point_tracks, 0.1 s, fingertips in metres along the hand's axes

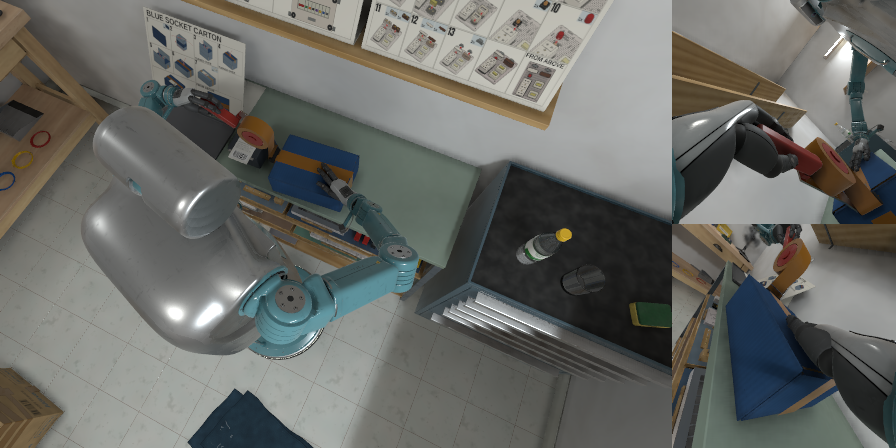R -4 -107 1282, -19 2 98, -50 -86 -8, 30, tips 55 104 75, 27 144 97, 4 154 101. L -377 -353 1150, 87 36 32, -41 17 90, 16, tips 13 -31 124, 21 -61 126, 2 -63 126. Base. Camera 2072, -1 -34 -94
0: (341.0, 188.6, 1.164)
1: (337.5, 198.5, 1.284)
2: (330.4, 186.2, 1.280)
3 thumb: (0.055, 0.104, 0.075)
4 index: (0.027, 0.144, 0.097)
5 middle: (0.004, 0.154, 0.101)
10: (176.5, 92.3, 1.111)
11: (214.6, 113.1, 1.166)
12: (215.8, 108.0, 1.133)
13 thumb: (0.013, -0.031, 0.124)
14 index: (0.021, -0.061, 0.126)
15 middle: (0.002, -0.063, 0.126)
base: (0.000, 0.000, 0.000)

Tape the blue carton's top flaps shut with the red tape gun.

0: (340.3, 189.1, 1.172)
1: (336.7, 198.6, 1.290)
2: (331.7, 190.1, 1.289)
4 index: (0.026, 0.137, 0.104)
5 middle: (0.004, 0.143, 0.112)
10: (179.7, 93.6, 1.109)
11: (218.1, 113.1, 1.156)
12: (218.8, 110.1, 1.137)
13 thumb: (0.020, -0.057, 0.114)
14 index: (0.020, -0.040, 0.117)
15 middle: (0.004, -0.051, 0.120)
